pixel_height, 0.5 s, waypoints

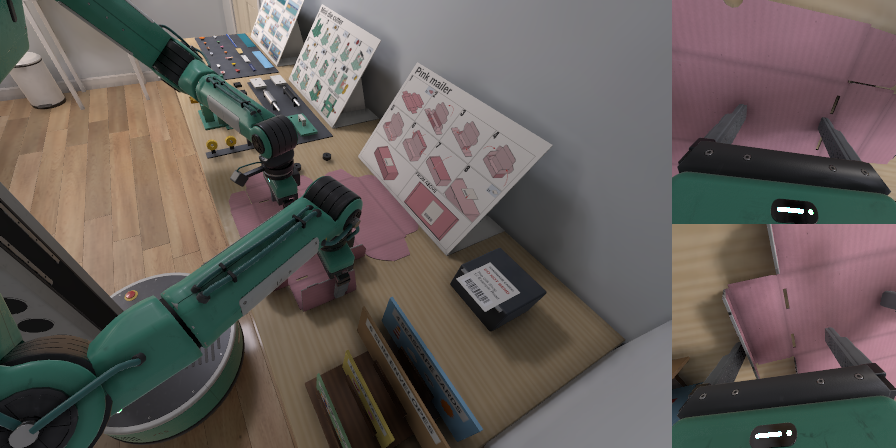R 10 534 368, -1 99 14, -44 -13 89, 109. L -103 554 550, 0 100 0, -45 0 90, 99. Base. Camera 569, 4 74 68, 100 -5 0

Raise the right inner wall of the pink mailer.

R331269015498500492500 L282214000501502500501 B500500500
